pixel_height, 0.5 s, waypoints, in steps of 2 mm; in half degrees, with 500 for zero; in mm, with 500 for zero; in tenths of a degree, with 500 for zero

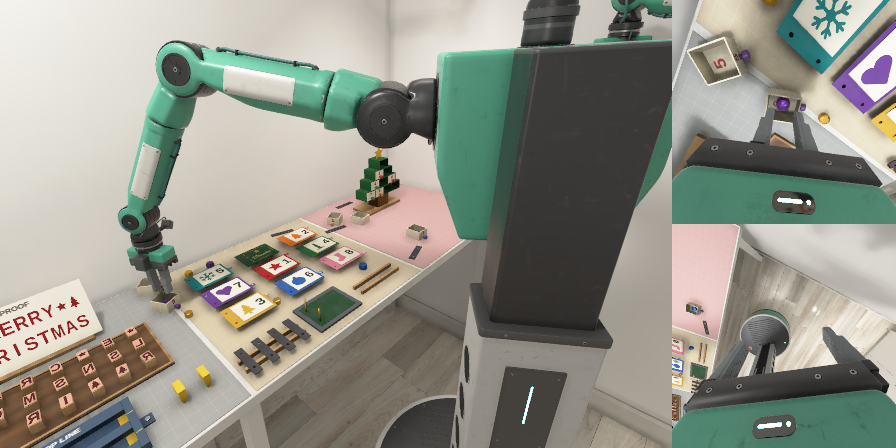R 718 122 1000, 0 100 0, 98 0 -20, 110. L -493 532 778, 0 100 -1, 95 0 -30, 29. Base. Camera 1366, -2 43 90, 100 6 0

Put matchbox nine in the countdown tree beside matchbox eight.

R608088622500500500500 L164283422511468499537 B500500500
